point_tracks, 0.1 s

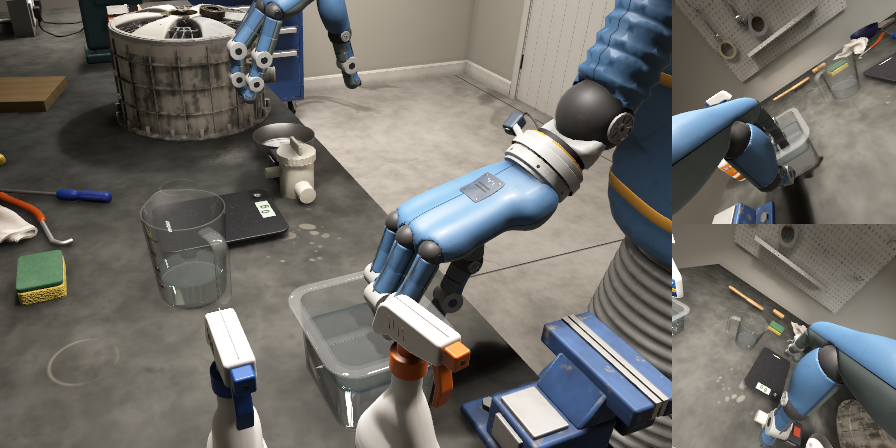R -58 -237 1033, -1 86 51, -93 18 -32, 154, tips 26 -17 196, 37 167 199, 7 168 200, -22 168 194. L 96 113 767, -20 88 43, 90 -2 45, 34, tips 26 -44 198, 37 -105 199, 7 -102 199, -22 -103 194. Camera 582, 1 -86 -51
0: (298.7, 7.0, 0.971)
1: (348.1, 75.9, 1.061)
2: (249.8, 87.3, 1.005)
3: (0.026, -0.017, 0.196)
4: (0.037, 0.167, 0.199)
5: (0.007, 0.168, 0.200)
6: (-0.022, 0.168, 0.194)
10: (438.3, 228.9, 0.715)
11: (430.0, 311.9, 0.779)
12: (393.7, 315.4, 0.755)
13: (0.026, -0.044, 0.198)
14: (0.037, -0.105, 0.199)
15: (0.007, -0.102, 0.199)
16: (-0.022, -0.103, 0.194)

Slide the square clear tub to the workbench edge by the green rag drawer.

0: (298.9, 6.9, 0.971)
1: (348.2, 75.9, 1.061)
2: (249.9, 87.2, 1.005)
10: (438.4, 228.8, 0.715)
11: (427.4, 312.1, 0.777)
12: (396.7, 315.0, 0.757)
13: (0.026, -0.049, 0.198)
14: (0.037, -0.101, 0.199)
15: (0.007, -0.097, 0.199)
16: (-0.022, -0.098, 0.194)
